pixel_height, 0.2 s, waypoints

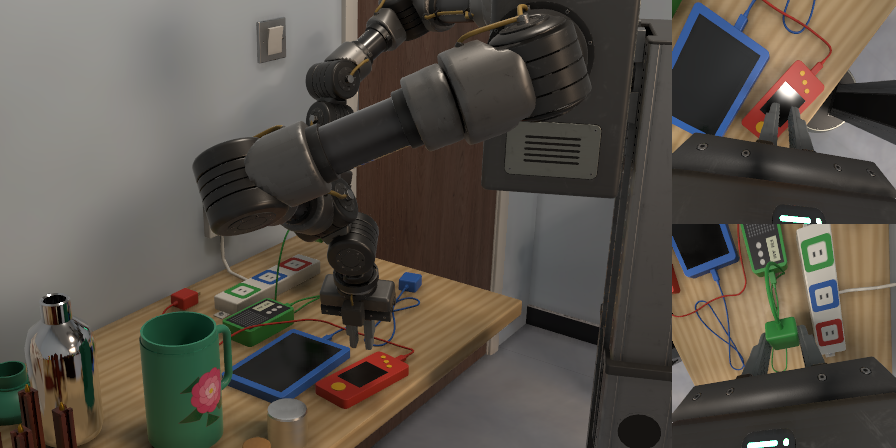R -41 665 1687, -15 96 -23, -78 2 62, 37. L 41 726 1341, 8 95 31, 97 0 -25, 14. Base. Camera 811, 0 36 93, 100 0 0

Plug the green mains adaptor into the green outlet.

R301231146483500513490 L361339084 B500500500
